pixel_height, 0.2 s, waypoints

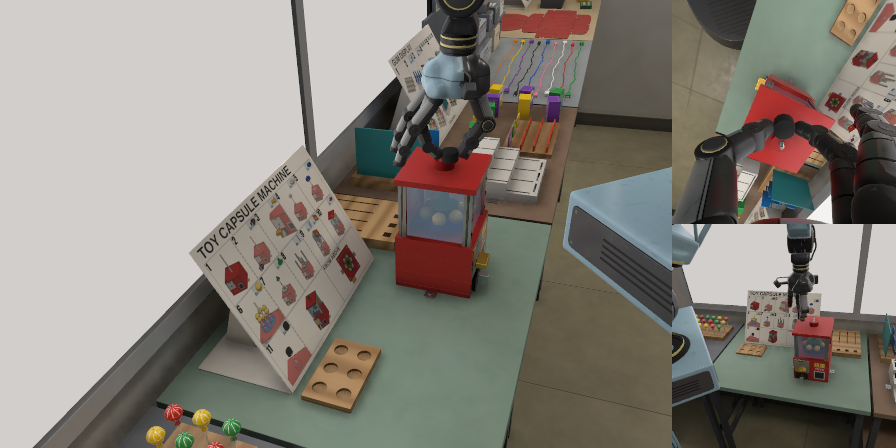R 177 471 1018, -4 100 0, -100 -4 -2, 25, tips 0 -25 175, 30 95 177, 0 23 178, -30 96 176. Camera 785, -3 52 85, 100 7 0

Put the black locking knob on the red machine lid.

R448143313501500500485t500525489i500500499m500461481r500500500
